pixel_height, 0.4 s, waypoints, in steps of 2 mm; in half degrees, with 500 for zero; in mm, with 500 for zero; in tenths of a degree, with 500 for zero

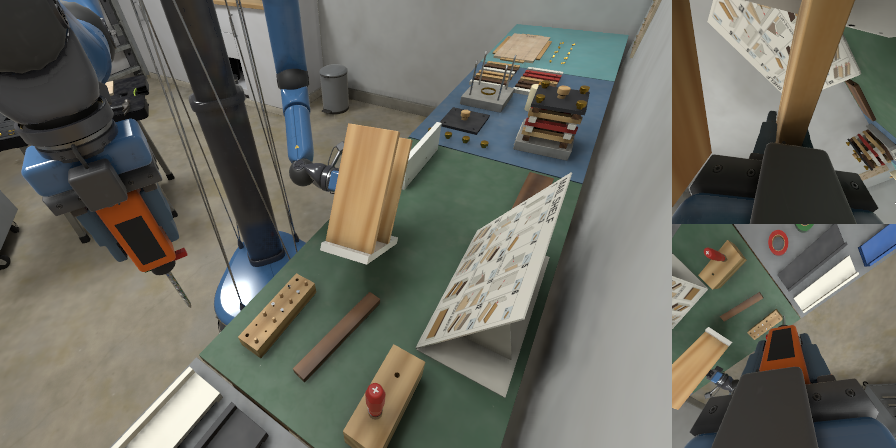R -237 273 274, 1 100 0, -88 0 -48, 46. L 74 561 684, 91 0 -42, 34 60 72, 22. Base. Camera 1557, -5 70 71, 100 7 0

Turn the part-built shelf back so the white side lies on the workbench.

R141234642500500500491 L381191490549500476478 B500500500
